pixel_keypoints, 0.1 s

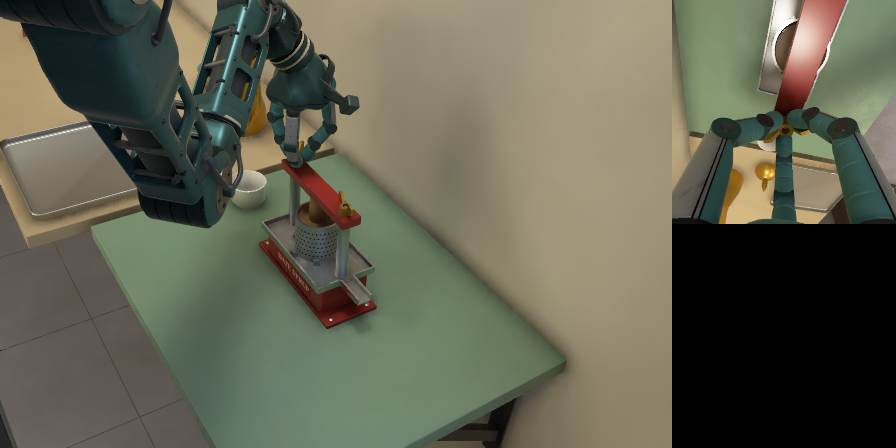R -55 -106 1093, -6 78 62, -95 15 -27, 12, tips 0 -10 152, 11 7 152, -17 10 152. Base. Camera 792, 5 -78 -62

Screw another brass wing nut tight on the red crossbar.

R464285500469393497456393503t500506497i489496495m515495493 B500500500
